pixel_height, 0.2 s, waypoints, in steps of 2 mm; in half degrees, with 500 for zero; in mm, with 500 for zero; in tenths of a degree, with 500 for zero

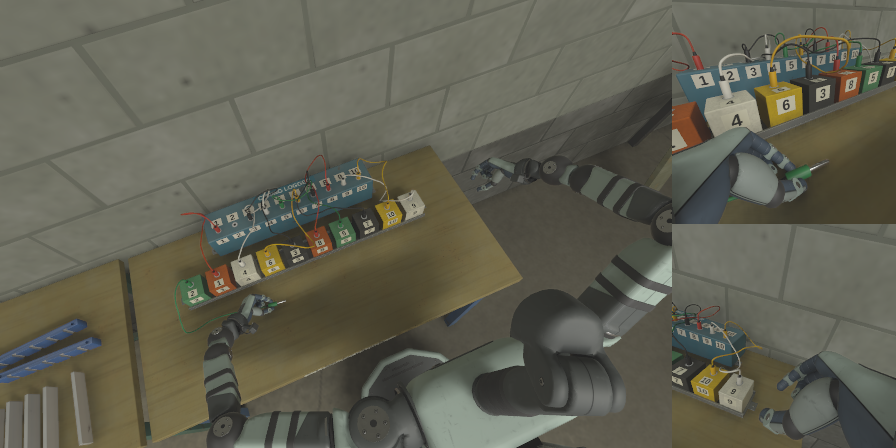R 343 849 560, -56 82 -15, -25 1 97, 16, tips 13 20 104, 12 59 105, 6 37 63, -8 34 55. L -281 1103 292, 65 74 19, 27 2 -96, 5, tips 14 -25 105, 13 -49 106, 5 -36 63, -8 -34 55. Base. Camera 1915, -6 89 46, 100 6 0

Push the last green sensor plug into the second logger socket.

R476181533501500500501t500500500i500500500m500500500r500500500 L269304404499500500495t499493497i501508497m500500499r500500499
